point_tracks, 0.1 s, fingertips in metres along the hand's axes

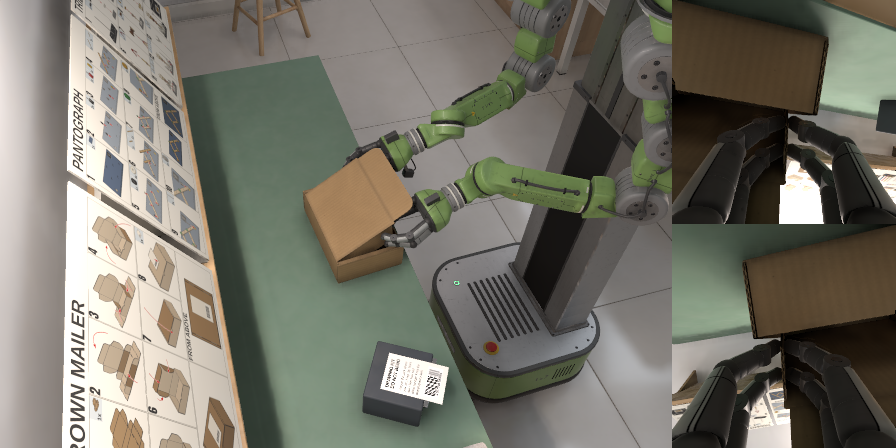R 39 -120 1450, -89 45 6, 27 63 -73, 0, tips 19 -9 147, 18 7 147, -18 8 147, -18 -8 147. L 110 23 1325, -87 49 2, 42 77 -48, 0, tips 18 10 147, 18 -6 146, -18 -6 147, -18 10 146. Base. Camera 1919, -1 -65 -76
0: (396.7, 149.3, 1.442)
1: (350.2, 170.1, 1.457)
2: (352.6, 174.9, 1.442)
3 thumb: (0.019, -0.009, 0.147)
4 index: (0.018, 0.007, 0.147)
5 middle: (-0.018, 0.008, 0.147)
6 ring: (-0.018, -0.008, 0.147)
10: (433.8, 206.6, 1.322)
11: (387.7, 237.5, 1.320)
12: (383.3, 230.2, 1.329)
13 thumb: (0.018, 0.010, 0.147)
14 index: (0.018, -0.006, 0.146)
15 middle: (-0.018, -0.006, 0.147)
16 ring: (-0.018, 0.010, 0.146)
base: (0.000, 0.000, 0.000)

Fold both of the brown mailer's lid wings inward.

0: (396.4, 149.7, 1.442)
1: (349.8, 170.2, 1.458)
2: (352.5, 175.6, 1.442)
3 thumb: (0.019, -0.011, 0.146)
4 index: (0.018, 0.009, 0.146)
5 middle: (-0.018, 0.010, 0.146)
10: (433.3, 207.0, 1.323)
11: (387.5, 238.3, 1.320)
12: (382.7, 230.2, 1.331)
13 thumb: (0.018, 0.011, 0.146)
14 index: (0.018, -0.007, 0.146)
15 middle: (-0.018, -0.008, 0.146)
16 ring: (-0.018, 0.011, 0.146)
